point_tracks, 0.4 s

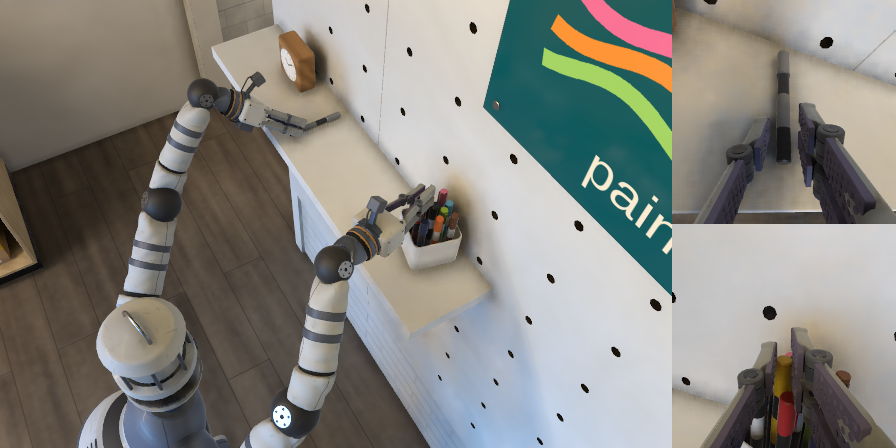R 161 -53 1176, 71 -54 45, 70 52 -49, 12. L -99 -234 1482, 81 19 56, 44 42 -79, 25. Camera 2330, 0 -58 -81
0: (377.2, 229.3, 1.122)
1: (414.7, 190.2, 1.184)
2: (427.7, 198.7, 1.168)
10: (247.8, 108.6, 1.415)
11: (296.8, 126.4, 1.464)
12: (289.3, 120.7, 1.500)

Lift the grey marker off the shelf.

0: (378.1, 229.3, 1.123)
1: (416.2, 191.3, 1.184)
2: (427.3, 198.6, 1.171)
10: (248.5, 109.1, 1.418)
11: (297.4, 127.0, 1.467)
12: (289.9, 121.3, 1.503)
